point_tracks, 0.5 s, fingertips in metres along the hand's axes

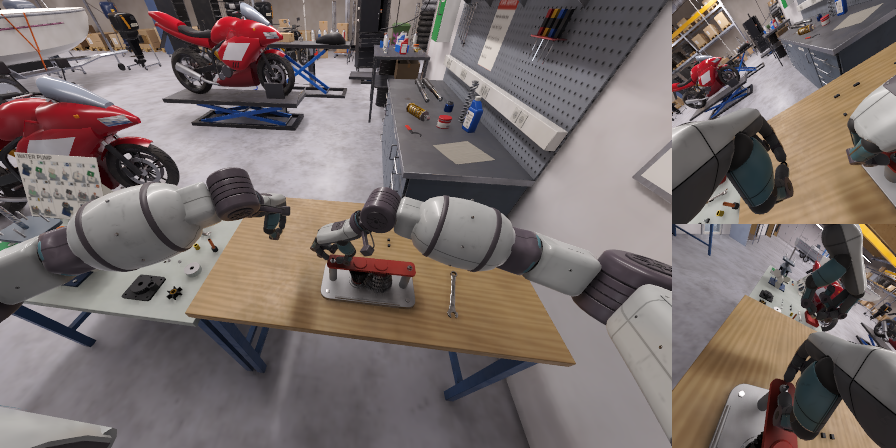R -9 111 690, 1 72 70, -93 -26 27, 9, tips 24 38 133, 26 79 135, 9 54 93. L -171 20 679, 0 71 70, -7 70 -71, 0, tips 24 -43 133, 27 -70 137, 9 -55 79. Base. Camera 670, 0 -72 -70
0: (331.3, 232.0, 0.606)
1: (336.4, 260.3, 0.686)
2: (327.8, 257.5, 0.694)
3 thumb: (0.024, 0.038, 0.133)
4 index: (0.026, 0.079, 0.135)
5 middle: (0.009, 0.054, 0.093)
10: (270.5, 198.4, 0.594)
11: (277.8, 232.0, 0.672)
12: (279.5, 227.2, 0.686)
13 thumb: (0.024, -0.043, 0.133)
14 index: (0.027, -0.070, 0.137)
15 middle: (0.009, -0.055, 0.079)
base: (0.000, 0.000, 0.000)

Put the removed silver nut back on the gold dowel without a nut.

0: (361.4, 219.9, 0.567)
1: (362.9, 251.8, 0.646)
2: (354.1, 247.7, 0.657)
5 middle: (0.009, 0.054, 0.092)
10: (300.1, 210.6, 0.587)
11: (304.1, 243.2, 0.664)
12: (305.2, 238.1, 0.678)
13 thumb: (0.025, -0.052, 0.129)
14 index: (0.029, -0.061, 0.132)
